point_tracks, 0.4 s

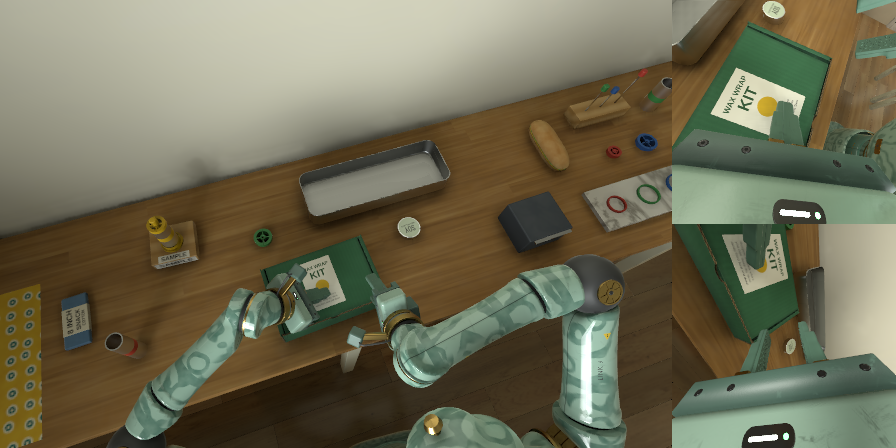R 78 132 820, -27 -37 89, -23 -87 -43, 40. L -28 152 883, 61 -3 79, 52 77 -37, 0. Base. Camera 962, 0 -43 -90
0: (398.0, 323.1, 0.713)
1: (376.4, 300.1, 0.833)
2: (370.7, 276.2, 0.807)
10: (282.9, 302.9, 0.788)
11: (324.5, 296.6, 0.879)
12: (319.9, 288.9, 0.886)
base: (0.000, 0.000, 0.000)

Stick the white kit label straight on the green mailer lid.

0: (398.1, 323.2, 0.712)
1: (377.0, 302.1, 0.834)
2: (370.3, 274.2, 0.804)
10: (250.8, 314.6, 0.728)
11: (303.0, 314.0, 0.813)
12: (290.2, 291.6, 0.833)
